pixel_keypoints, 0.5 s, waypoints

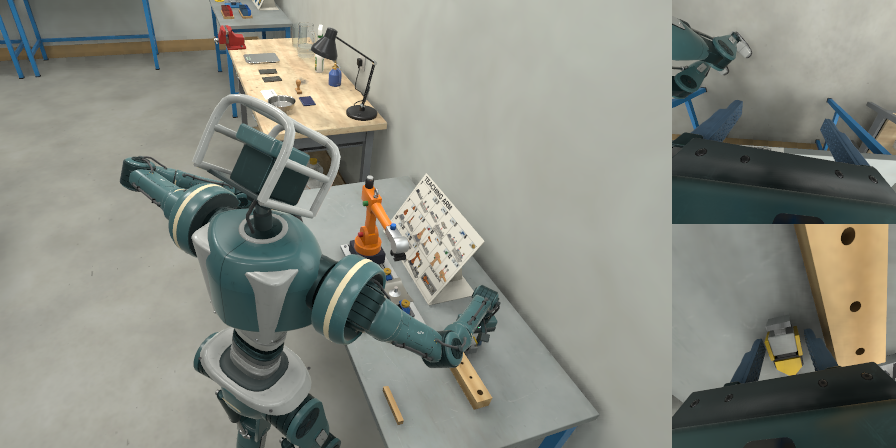R 426 378 1457, -4 78 62, -99 7 -15, 55. L -297 75 1537, -4 78 62, -17 -62 77, 110. Base. Camera 1956, 5 -78 -62

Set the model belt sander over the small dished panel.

R640638500638673499624675501 B500500500
